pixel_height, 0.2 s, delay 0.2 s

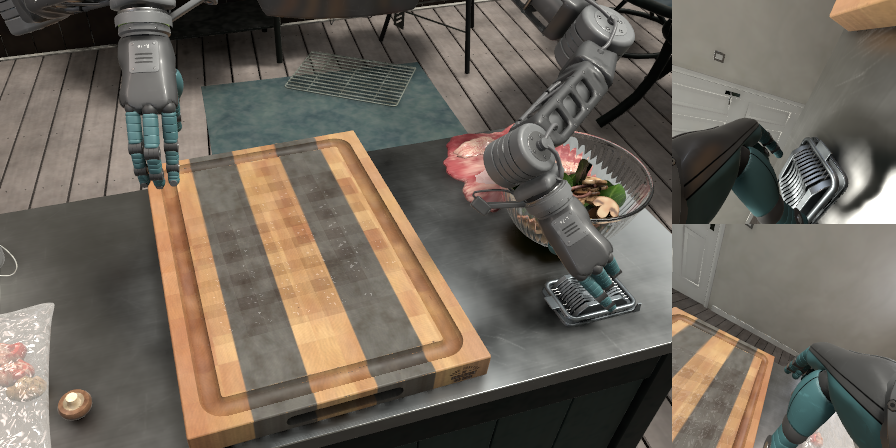R -206 466 672, 0 100 0, 11 0 -99, 96, tips 15 -12 123, 21 106 124, 4 106 125, -13 107 122. L 372 678 644, 54 83 15, -27 0 96, 53, tips 15 0 124, 15 -93 126, 6 -44 74, -10 -40 66. Base. Camera 723, 0 66 75, 100 0 0

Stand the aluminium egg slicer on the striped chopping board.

R171148257 L588287030500500500501t500500500i500500500m500500500r500500500
